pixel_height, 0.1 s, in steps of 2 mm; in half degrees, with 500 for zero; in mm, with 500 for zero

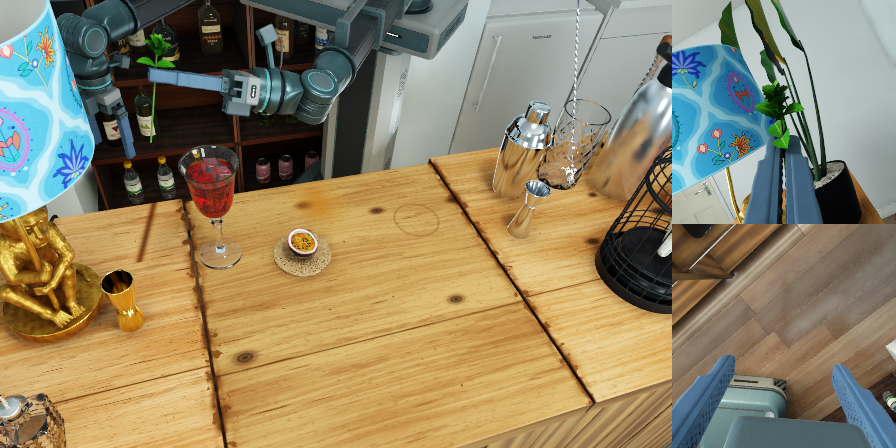R -416 695 874, 0 100 0, -89 0 46, 80. L -223 394 657, -92 -26 -28, -37 38 85, 2. Camera 1688, 5 72 70, 100 -7 0

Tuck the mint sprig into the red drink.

R112144497500500500500 L174076653515500512503
